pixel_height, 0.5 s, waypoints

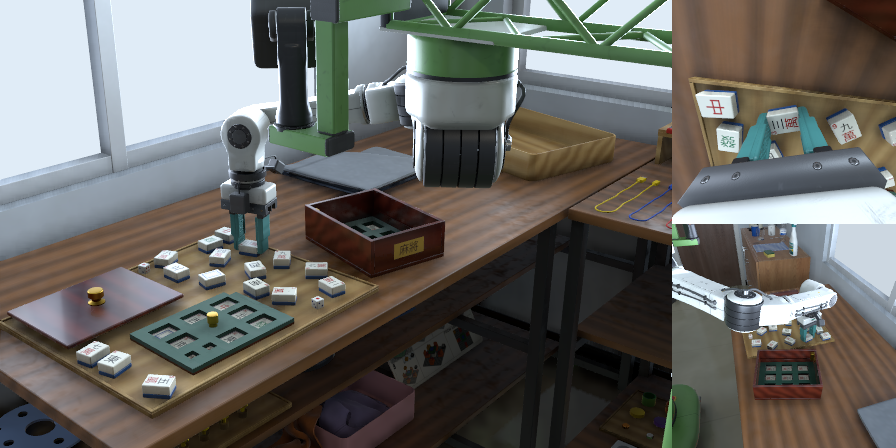R -168 646 1499, 0 100 0, 92 0 -39, 40. Base. Camera 675, 0 38 93, 100 1 0

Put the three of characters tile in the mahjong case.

R254224066500504500489 B500500500
